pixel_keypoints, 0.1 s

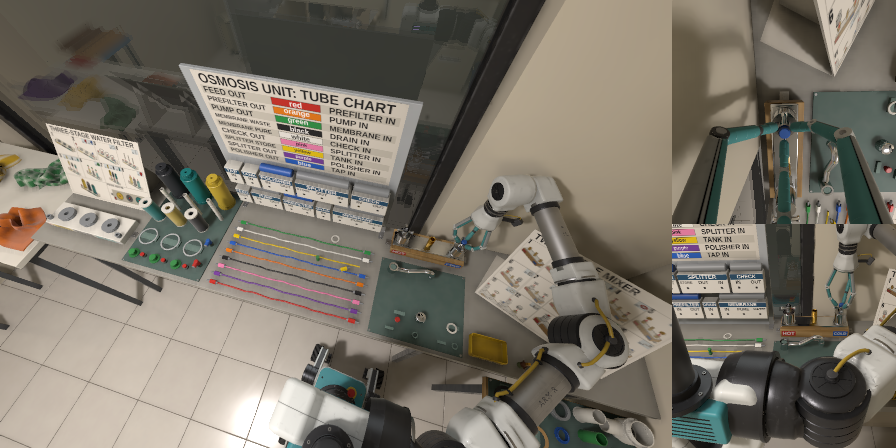R 448 61 944, 1 50 86, -72 60 -34, 23, tips 0 -18 199, 15 8 200, -15 9 200. Base. Camera 972, -1 -51 -86

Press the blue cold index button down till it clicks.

R642499499631518501622531497t500499500i500500500m499500500 B500500500
